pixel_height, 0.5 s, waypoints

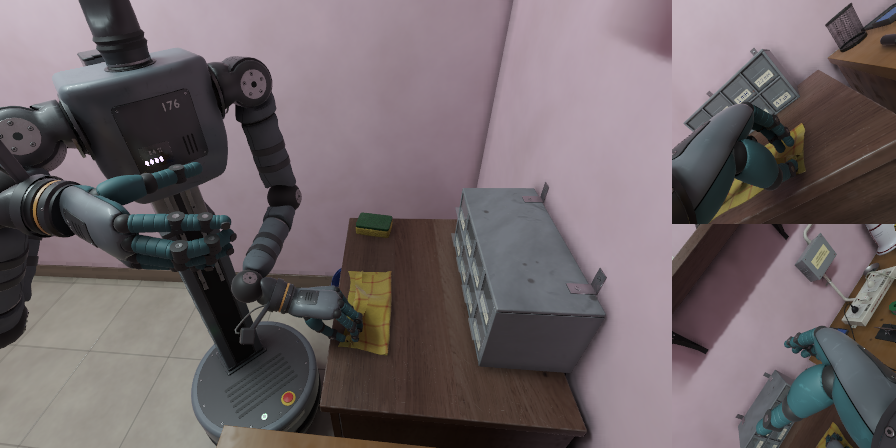R -157 198 318, 87 10 49, 48 10 -87, 96, tips 15 -12 123, 21 106 124, 4 106 125, -13 107 122, -28 104 102. L -25 616 424, 50 86 -7, -86 50 12, 16, tips 15 -31 124, 23 -63 125, 6 -62 125, -10 -40 66, -21 -39 60. Camera 642, -5 61 79, 100 8 0

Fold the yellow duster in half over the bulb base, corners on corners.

R203195444 L349329027503500527512t500506500i500494500m500494500r500500500l500500499
